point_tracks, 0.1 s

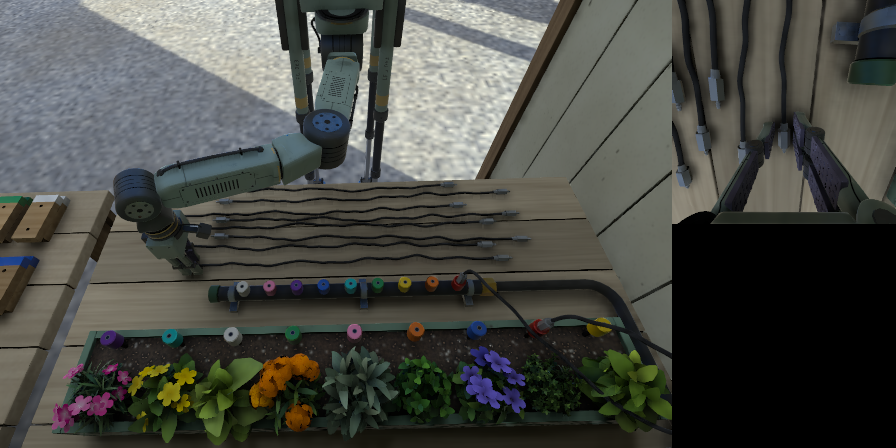R -329 88 783, 3 56 83, 5 83 -56, 24. Base. Camera 716, -2 -55 -83
0: (168.5, 233.7, 0.683)
1: (192.7, 253.2, 0.795)
2: (189.3, 270.1, 0.771)
base: (0.000, 0.000, 0.000)

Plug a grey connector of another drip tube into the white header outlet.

0: (169.5, 234.7, 0.687)
1: (193.4, 254.0, 0.798)
2: (190.0, 270.9, 0.774)
